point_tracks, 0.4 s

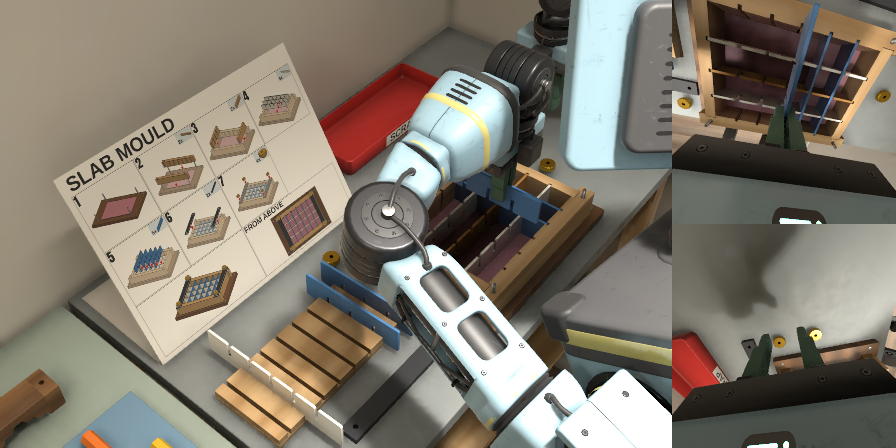R 357 -219 1457, 2 72 69, 76 44 -48, 36. L 246 -50 1249, 3 71 70, 65 -55 52, 3. Base. Camera 971, -2 -71 -70
0: (552.2, 35.7, 1.373)
1: (527.4, 90.4, 1.470)
2: (555.7, 102.3, 1.443)
10: (509.8, 125.2, 1.165)
11: (504.9, 185.3, 1.255)
12: (496.2, 193.6, 1.243)
base: (0.000, 0.000, 0.000)

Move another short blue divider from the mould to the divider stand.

0: (552.3, 35.7, 1.373)
1: (527.5, 90.4, 1.470)
2: (555.8, 102.3, 1.443)
10: (483.9, 140.2, 1.143)
11: (480.1, 200.9, 1.232)
12: (472.3, 208.2, 1.222)
